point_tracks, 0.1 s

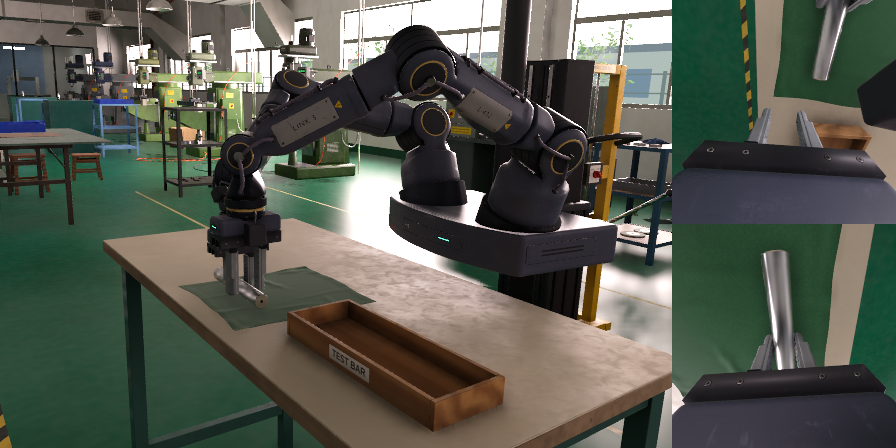R -193 125 1188, -2 98 22, -84 10 -54, 28. L -153 103 1024, -2 98 22, 83 -11 55, 36. Base. Camera 410, 2 -98 -22
0: (237.1, 226.9, 1.161)
1: (249.0, 284.0, 1.201)
2: (226.7, 287.8, 1.175)
10: (244.7, 214.5, 0.998)
11: (260.5, 280.6, 1.039)
12: (230.5, 285.9, 1.008)
base: (0.000, 0.000, 0.000)

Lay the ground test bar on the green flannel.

0: (236.0, 229.4, 1.163)
1: (241.5, 287.3, 1.194)
2: (232.2, 289.0, 1.184)
10: (244.0, 215.4, 0.999)
11: (259.6, 281.5, 1.040)
12: (229.5, 286.7, 1.009)
